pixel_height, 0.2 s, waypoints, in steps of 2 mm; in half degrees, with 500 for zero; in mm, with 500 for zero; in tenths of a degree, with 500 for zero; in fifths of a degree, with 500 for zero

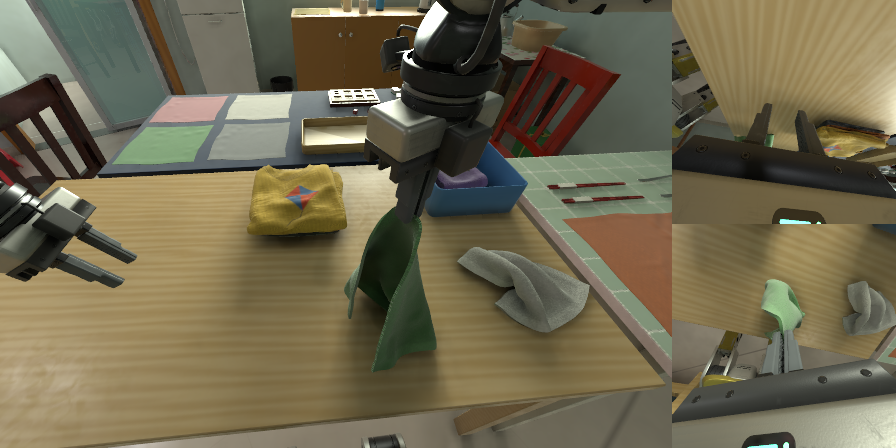R 84 207 227, 0 100 2, 85 -1 52, 4. L -331 340 238, 47 88 4, -8 0 100, 34. Base. Head -6 46. Camera 1233, 0 72 70, 100 0 0

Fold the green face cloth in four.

R407185526501508500496 L123266447500499493500 B500500500
